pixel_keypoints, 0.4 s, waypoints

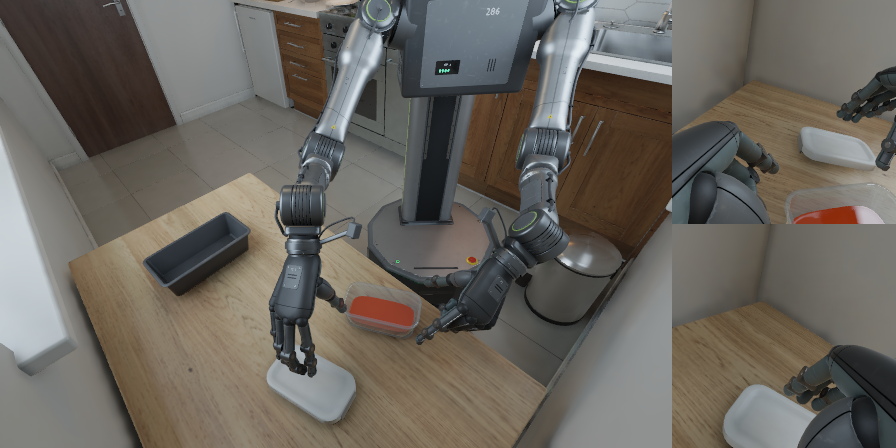R -20 208 641, 34 78 53, -45 63 -64, 114, tips 18 -13 147, 25 122 149, 5 124 149, -15 125 145, -33 123 122. L 181 169 689, -65 39 66, 30 -66 69, 82, tips 18 12 147, 18 -124 148, 8 -52 88, -12 -48 77, -25 -47 70. Camera 680, -7 -73 -67

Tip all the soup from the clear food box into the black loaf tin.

R480542588524565563504646563t500500501i500502500m500499500r500500500l500501500 L670585439611582446607644447t500500500i500500500m500499499r500500501l500500501
